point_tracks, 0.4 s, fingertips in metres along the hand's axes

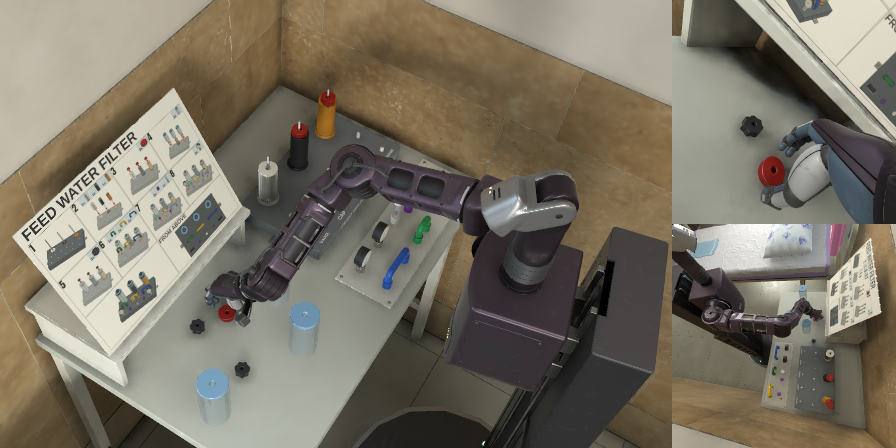R -227 176 1666, -7 60 80, -86 -44 26, 49, tips 13 9 105, 20 70 106, 6 70 105, -9 34 56, -18 33 50. Base. Camera 1475, 7 -60 -80
0: (222.8, 276.3, 1.570)
1: (239.1, 315.5, 1.657)
2: (212.0, 299.9, 1.675)
3 thumb: (0.013, 0.009, 0.105)
4 index: (0.020, 0.070, 0.106)
5 middle: (0.006, 0.070, 0.105)
6 ring: (-0.009, 0.034, 0.056)
7 little: (-0.018, 0.033, 0.050)
base: (0.000, 0.000, 0.000)

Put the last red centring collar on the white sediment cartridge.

0: (222.6, 279.3, 1.579)
1: (238.8, 318.2, 1.666)
2: (211.7, 302.6, 1.684)
5 middle: (0.005, 0.071, 0.105)
7 little: (-0.017, 0.032, 0.050)
